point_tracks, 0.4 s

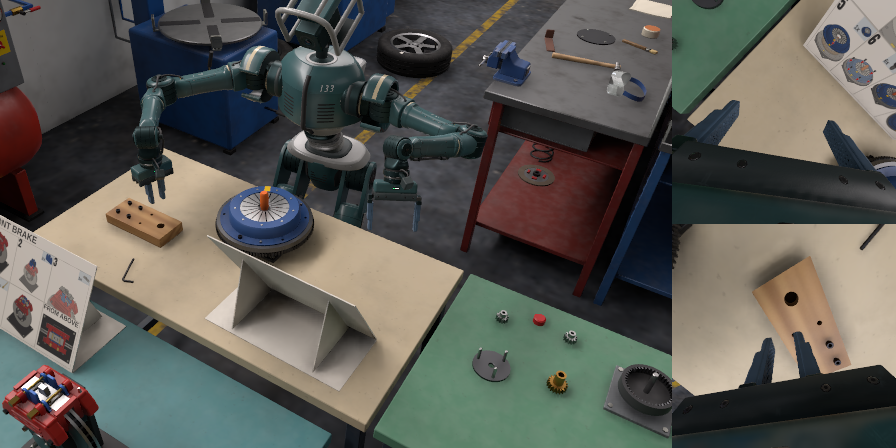R -541 -82 1895, -4 78 63, -72 41 -56, 26. L 151 5 1678, -4 97 25, -100 -4 -4, 110. Base. Camera 1277, 5 -77 -63
0: (150.1, 162.6, 1.820)
1: (162.4, 192.9, 1.908)
2: (148.9, 198.9, 1.882)
10: (394.6, 180.6, 1.648)
11: (367.3, 223.9, 1.675)
12: (415.8, 225.7, 1.680)
base: (0.000, 0.000, 0.000)

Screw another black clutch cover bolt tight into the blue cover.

0: (132.7, 163.7, 1.859)
1: (144.3, 192.8, 1.950)
2: (133.0, 199.9, 1.919)
10: (394.4, 180.7, 1.648)
11: (367.2, 224.0, 1.675)
12: (415.6, 225.7, 1.680)
